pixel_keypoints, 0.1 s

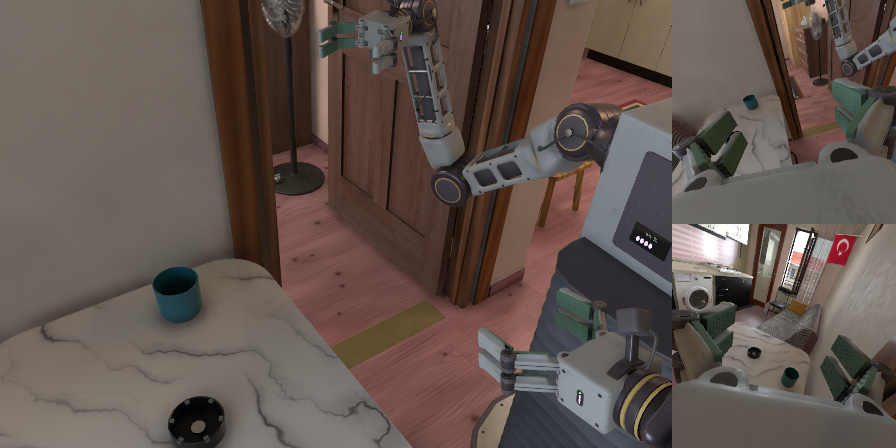R 19 -312 1007, -62 52 -58, -78 -38 49, 112. L 221 120 657, -47 -33 82, 87 -32 38, 112. Camera 850, 1 -80 -60

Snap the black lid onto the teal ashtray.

R545217498538263496479236499 L771733501
